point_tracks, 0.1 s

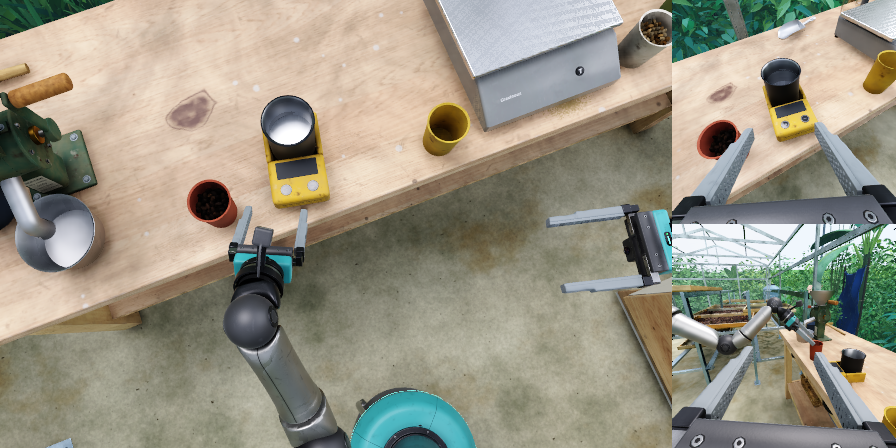R 308 41 690, -99 12 5, -10 -95 28, 80. L -99 -14 840, 5 -61 79, 100 6 -1, 80. Camera 1005, 0 -18 -98
0: (653.7, 242.2, 0.684)
1: (571.7, 289.6, 0.675)
2: (554.5, 217.9, 0.704)
10: (263.1, 263.9, 0.745)
11: (304.9, 216.5, 0.839)
12: (244.4, 212.9, 0.840)

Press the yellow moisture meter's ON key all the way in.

0: (653.7, 242.1, 0.684)
1: (571.7, 289.5, 0.676)
2: (554.5, 217.8, 0.704)
10: (262.6, 265.6, 0.741)
11: (304.8, 217.9, 0.835)
12: (244.0, 214.3, 0.837)
